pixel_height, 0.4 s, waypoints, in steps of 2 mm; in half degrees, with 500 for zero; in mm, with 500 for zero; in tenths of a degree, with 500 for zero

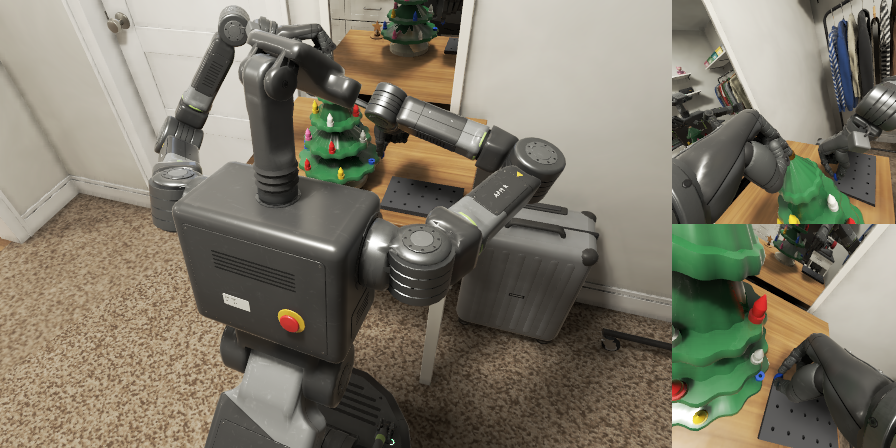R 71 675 937, -16 98 7, 44 0 90, 0, tips 15 37 124, 16 58 125, 7 45 62, -10 42 56, -22 42 51. L -46 477 992, 57 81 -15, -78 47 -40, 0, tips 21 -44 80, 17 -47 124, 6 -44 74, -10 -40 66, -22 -39 60. Base. Camera 1596, -5 70 71, 100 7 0

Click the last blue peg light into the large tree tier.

R372148458500500499501t502514495i502487495m500499501r500500500l501499501 L329066559500500500500t499500500i498502499m500500500r500500500l500500500 B500500500
